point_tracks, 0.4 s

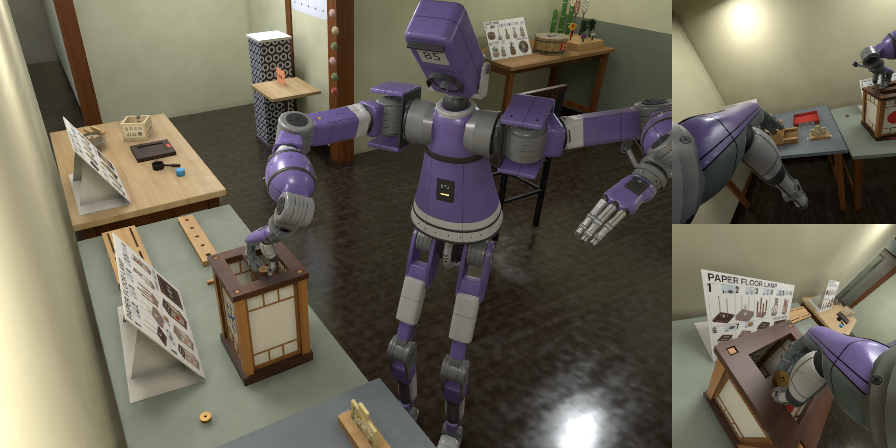R -180 110 1360, 1 86 51, -80 -30 52, 25, tips 14 25 124, 23 65 125, 6 65 125, -10 42 56. L 535 10 1157, -40 77 50, 65 -15 75, 96, tips 15 12 123, 21 -106 124, 4 -106 125, -13 -107 122. Base. Camera 1095, -2 -86 -51
0: (258.0, 226.0, 1.299)
1: (268.7, 270.9, 1.349)
2: (255.4, 264.6, 1.372)
3: (0.014, 0.025, 0.124)
4: (0.023, 0.065, 0.125)
5: (0.006, 0.065, 0.125)
6: (-0.010, 0.042, 0.056)
10: (628.2, 181.9, 1.097)
11: (597.9, 223.6, 1.201)
12: (581.3, 232.3, 1.114)
13: (0.015, 0.012, 0.123)
14: (0.021, -0.106, 0.124)
15: (0.004, -0.106, 0.125)
16: (-0.013, -0.107, 0.122)
base: (0.000, 0.000, 0.000)

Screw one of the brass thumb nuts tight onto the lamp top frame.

0: (257.9, 226.5, 1.300)
1: (272.2, 266.5, 1.366)
2: (251.7, 269.7, 1.356)
3: (0.014, 0.022, 0.124)
4: (0.023, 0.069, 0.125)
5: (0.006, 0.069, 0.125)
6: (-0.010, 0.042, 0.058)
10: (628.1, 182.0, 1.097)
11: (597.9, 223.6, 1.201)
12: (581.3, 232.4, 1.114)
